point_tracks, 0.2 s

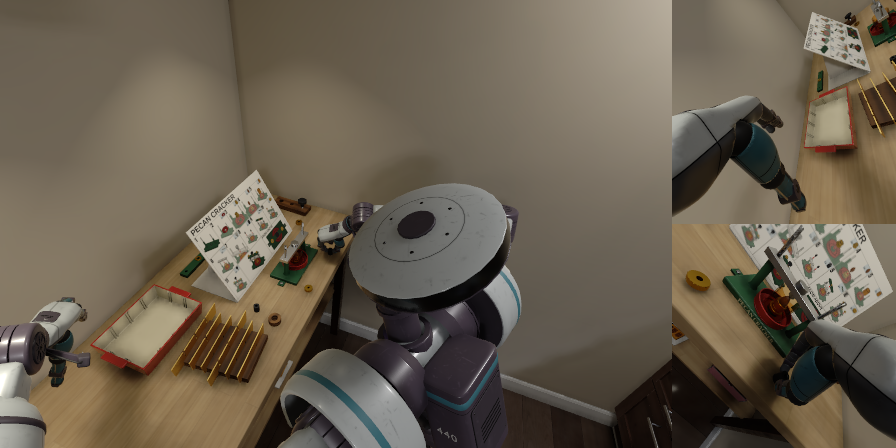R -22 101 1444, 0 56 83, -98 -15 10, 3, tips 22 41 152, 24 75 154, 9 54 84. L -581 263 787, -34 67 66, 17 73 -66, 119, tips 21 14 152, 30 -130 154, 6 -130 154. Base. Camera 1011, 6 -78 -63
0: (329.1, 232.0, 1.344)
1: (332.2, 248.8, 1.442)
2: (326.5, 247.9, 1.445)
3: (0.022, 0.041, 0.152)
4: (0.024, 0.075, 0.154)
5: (0.009, 0.054, 0.084)
10: (57.7, 316.6, 0.707)
11: (56.3, 376.8, 0.741)
12: (76.5, 315.5, 0.832)
13: (0.021, 0.014, 0.152)
14: (0.030, -0.130, 0.154)
15: (0.006, -0.130, 0.154)
base: (0.000, 0.000, 0.000)

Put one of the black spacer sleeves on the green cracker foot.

0: (329.1, 231.0, 1.342)
1: (331.9, 247.9, 1.440)
2: (326.9, 247.1, 1.442)
3: (0.023, 0.052, 0.149)
4: (0.026, 0.064, 0.151)
5: (0.009, 0.054, 0.081)
13: (0.021, 0.013, 0.152)
